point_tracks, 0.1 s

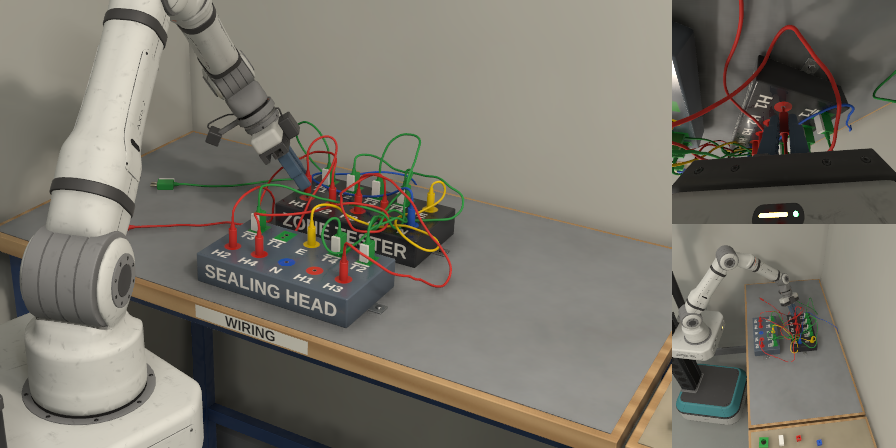R -57 -76 1820, 53 76 37, 1 -45 90, 11. Base. Camera 805, 2 -90 -43
0: (262.7, 122.8, 1.775)
1: (301.5, 182.4, 1.806)
2: (302.1, 174.9, 1.834)
base: (0.000, 0.000, 0.000)

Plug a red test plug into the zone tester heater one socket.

0: (263.0, 126.7, 1.779)
1: (301.6, 184.9, 1.815)
2: (302.0, 180.1, 1.832)
